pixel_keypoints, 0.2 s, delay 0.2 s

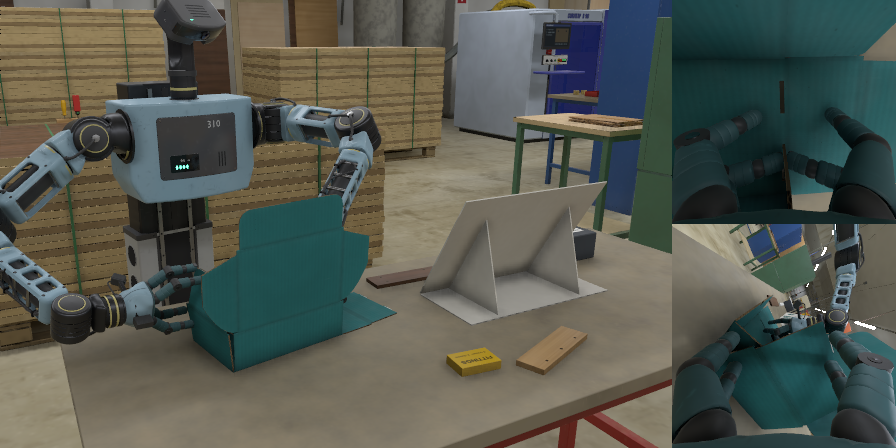R -287 141 1229, 79 -11 60, 28 -81 -51, 93, tips 19 -54 131, 19 55 131, -19 55 131, -19 -58 131. L -44 202 1370, -7 88 46, 81 -22 55, 64, tips 19 50 131, 19 -30 124, -19 -6 104, -19 8 106. Base. Camera 1388, 0 -96 -28

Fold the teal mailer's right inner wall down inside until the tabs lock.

R293625511350642502359591512t500511498i500490499m500489499r500512501 L483575505495636505462654502t499494501i500493503m500505498r500493497 B500500500
